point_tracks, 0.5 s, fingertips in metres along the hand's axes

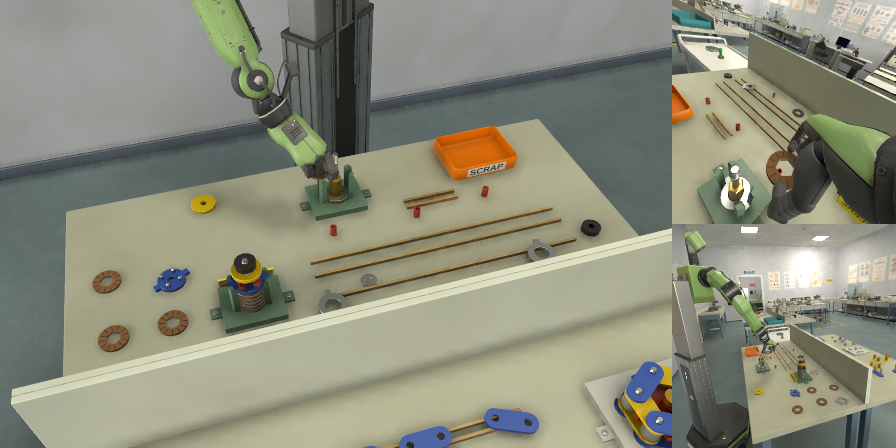R -34 -108 1221, 19 50 85, 65 59 -49, 30, tips 16 16 108, 16 78 108, 7 45 64, -10 42 56. Base. Camera 1749, -1 -69 -72
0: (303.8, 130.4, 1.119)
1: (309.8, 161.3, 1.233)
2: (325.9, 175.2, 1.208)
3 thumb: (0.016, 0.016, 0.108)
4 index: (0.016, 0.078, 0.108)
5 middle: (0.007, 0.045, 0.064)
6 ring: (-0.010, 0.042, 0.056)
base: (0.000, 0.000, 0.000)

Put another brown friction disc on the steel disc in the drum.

0: (310.0, 117.6, 1.141)
1: (317.7, 150.8, 1.252)
2: (331.0, 158.0, 1.236)
3 thumb: (0.016, 0.021, 0.107)
4 index: (0.016, 0.074, 0.108)
5 middle: (0.007, 0.044, 0.064)
